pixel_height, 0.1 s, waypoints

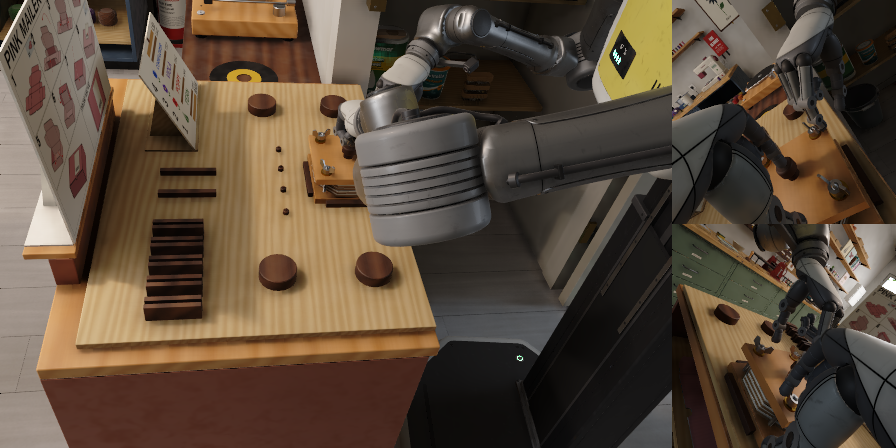R 171 650 944, -21 94 -27, -56 -34 -75, 29, tips 13 17 134, 17 78 135, 7 47 81, -11 43 71. L 108 631 841, -5 98 18, 24 19 -95, 33, tips 13 -17 135, 16 -85 136, 7 -47 80, -11 -44 71. Base. Camera 735, 8 69 72, 99 -11 0

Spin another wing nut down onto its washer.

R381133083500499500503t499500500i501506501m500500499r500500500 L355156099498500500498t500500500i501504500m500500500r500500499 B500500500
